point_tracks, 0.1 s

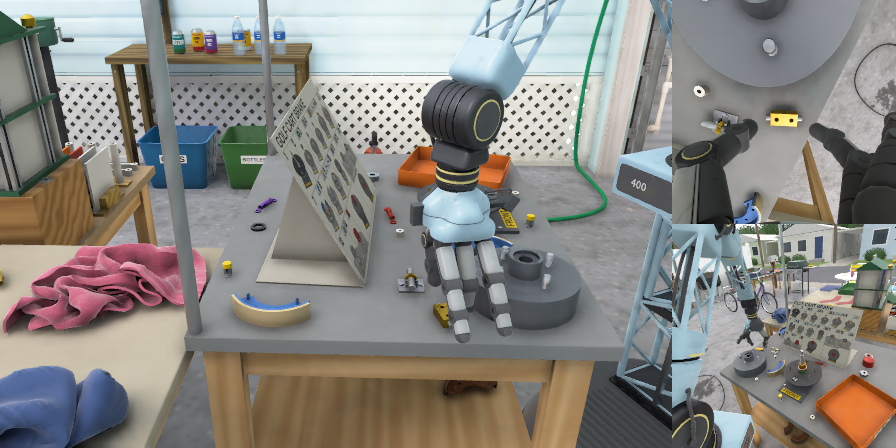R 171 102 923, 1 90 44, 22 43 -87, 70, tips 0 -48 176, 30 125 156, 0 45 178, -30 124 157. Base. Camera 555, -1 -90 -44
0: (452.1, 218.8, 0.870)
1: (435.2, 274.2, 0.963)
2: (457.9, 305.0, 0.884)
3: (0.000, -0.048, 0.176)
4: (0.030, 0.125, 0.156)
5: (0.000, 0.045, 0.178)
6: (-0.030, 0.124, 0.157)
base: (0.000, 0.000, 0.000)

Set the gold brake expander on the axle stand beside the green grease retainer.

0: (452.5, 221.1, 0.872)
1: (435.6, 276.2, 0.965)
2: (458.2, 307.0, 0.886)
4: (0.030, 0.124, 0.157)
6: (-0.030, 0.124, 0.158)
